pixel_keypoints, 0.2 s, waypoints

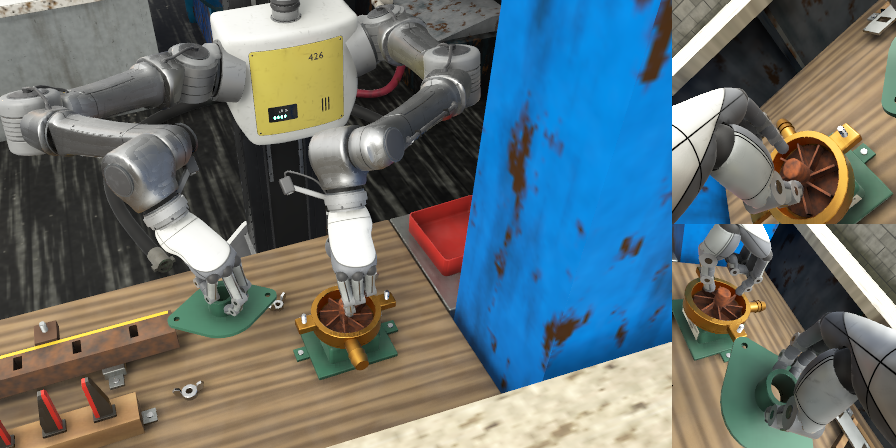R -175 109 1026, 2 75 66, 80 38 -46, 35, tips 14 24 134, 26 75 135, 6 75 135, -11 47 60. L 16 117 1075, 2 75 66, -20 -65 73, 21, tips 14 -24 134, 16 -77 136, 7 -47 80, -11 -44 72. Base. Camera 913, -2 -75 -66

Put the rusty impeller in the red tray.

R374517499376594496394611503t503535488i498481494m499482493r499499500 L508533508506601506511626509t500500500i501500500m500500501r500500500 B500500500
